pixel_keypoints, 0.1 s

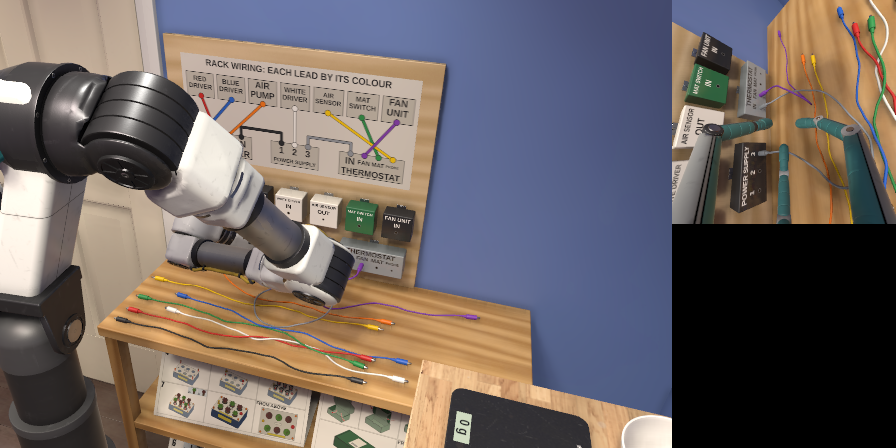R -101 101 1322, 66 38 65, -60 79 15, 41, tips 0 -27 200, 23 14 199, -24 14 200. Base. Camera 1629, 4 -87 -50

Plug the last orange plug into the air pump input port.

R450541495497561479478590485t500500500i500500500m500500500 B500500500
